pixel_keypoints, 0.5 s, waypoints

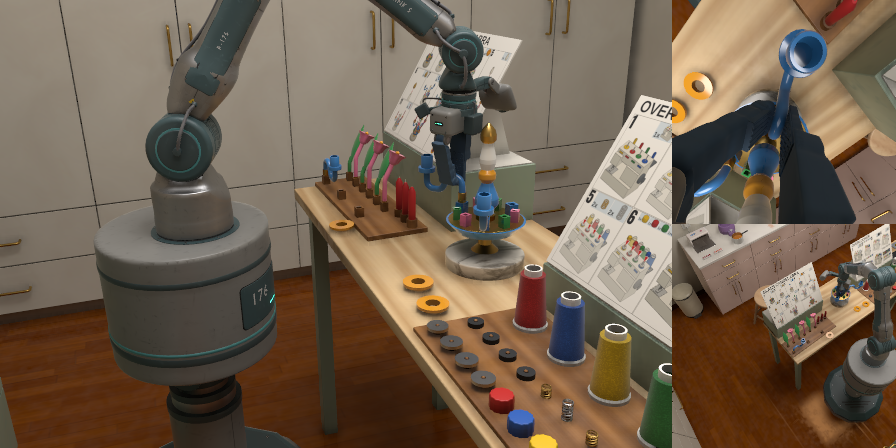R 232 -86 1347, 3 91 41, 69 -31 65, 12. Base. Camera 1330, -5 -93 -36

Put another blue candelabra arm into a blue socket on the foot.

R620344500612439498624430503
